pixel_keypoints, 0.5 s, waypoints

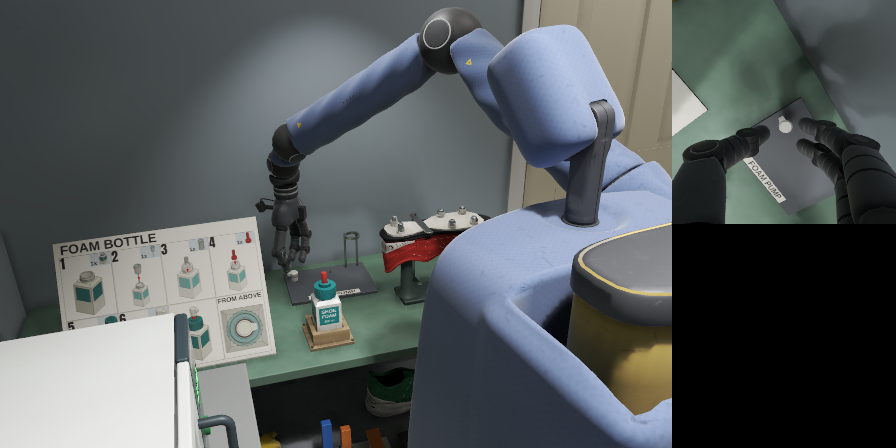R -114 91 1540, 5 91 41, 40 -40 83, 35, tips 0 -30 176, 15 28 178, -15 28 178. Base. Camera 780, -5 -91 -41

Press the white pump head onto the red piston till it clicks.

R454507509452576509461562509t500500500i500500500m500500500 B500500500
